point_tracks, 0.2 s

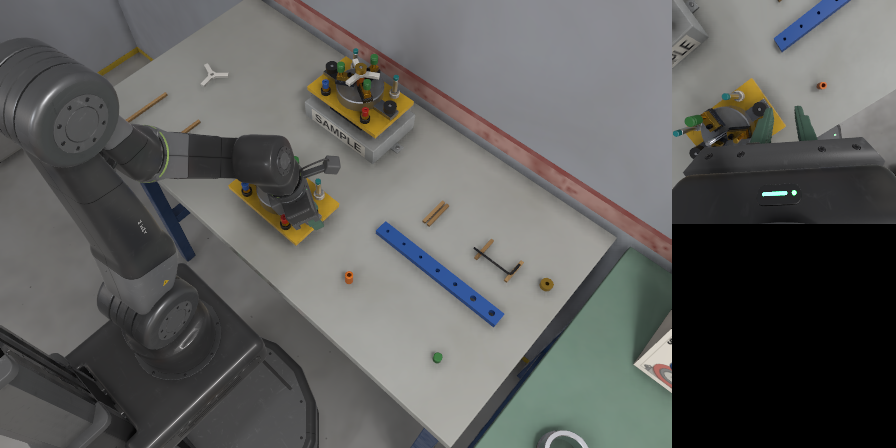R -42 -16 1072, 31 38 87, 29 84 -46, 30. Base. Camera 1068, -1 -49 -87
0: (289.2, 187.3, 0.967)
1: (309.7, 203.7, 1.083)
2: (316.8, 225.4, 1.060)
base: (0.000, 0.000, 0.000)

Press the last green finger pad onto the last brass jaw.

0: (318.1, 210.3, 0.956)
1: (334.4, 227.1, 1.071)
2: (339.5, 250.1, 1.047)
